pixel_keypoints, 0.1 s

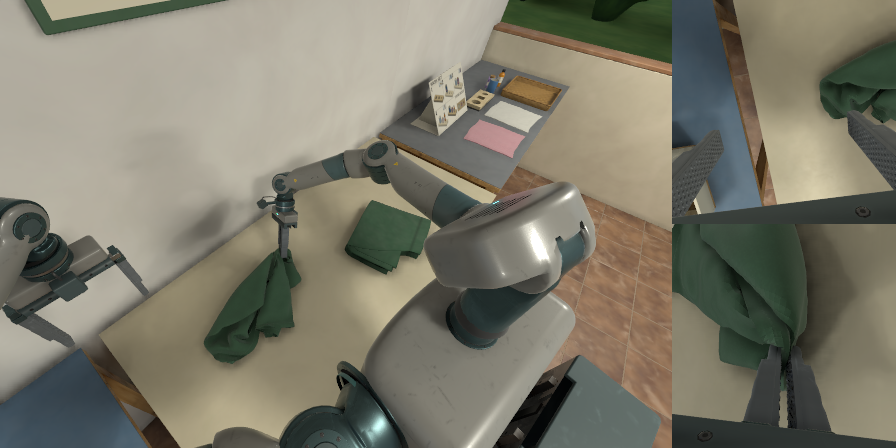R -193 106 1090, -9 94 32, -50 -32 80, 7. L -446 172 584, -5 66 75, 65 -55 53, 128. Base. Camera 955, 5 -66 -75

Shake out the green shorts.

R447496501449548485443537515 L233583500
